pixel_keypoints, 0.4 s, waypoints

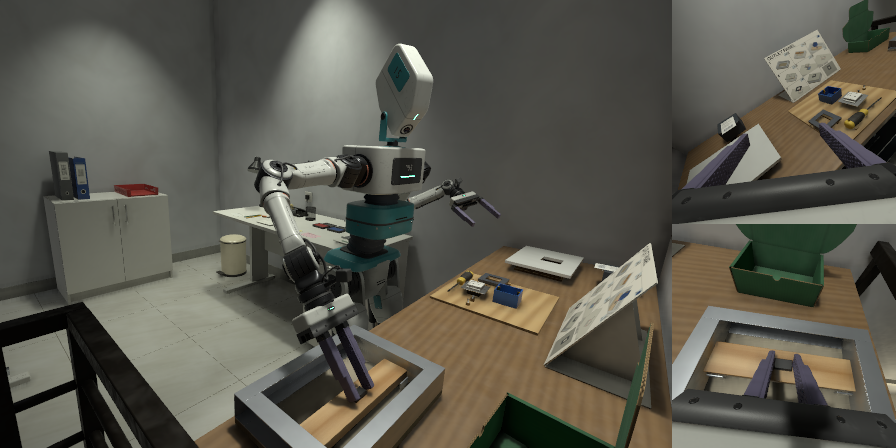R 43 305 625, 44 86 -24, -66 14 -73, 33. L 651 -21 1466, 38 61 -69, -92 26 -28, 128. Base. Camera 1296, 4 -97 -23

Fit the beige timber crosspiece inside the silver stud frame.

R494660503529741497514758509 L629468500 B500500500
